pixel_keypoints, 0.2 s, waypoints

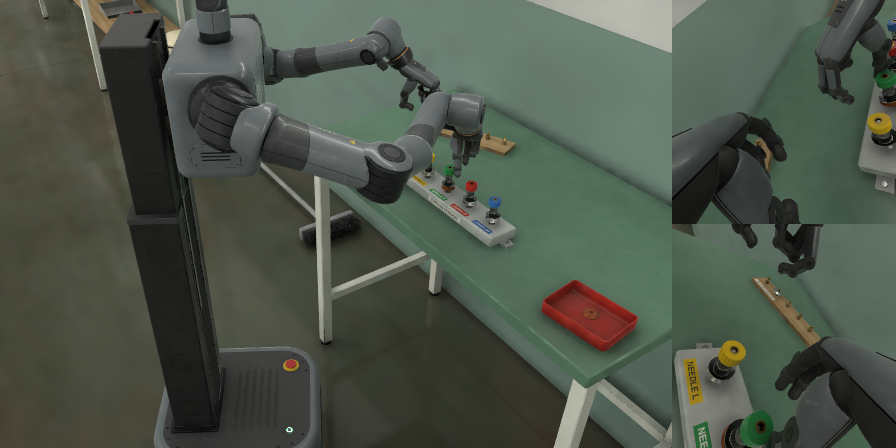R 303 -147 1669, 0 82 58, 32 -55 77, 45, tips 14 14 123, 26 75 125, 6 75 124, -13 40 67. L 225 -297 1781, 2 81 58, -99 -7 14, 25, tips 17 -18 108, 27 -75 109, 6 -44 74, -13 -40 66. Base. Camera 946, -1 -81 -58

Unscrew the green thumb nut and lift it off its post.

R621339507615412510619396504t504511499i500500500m500501500r500500498 L586265501575329501592330501t500500500i499500500m500500500r500500500 B500500500
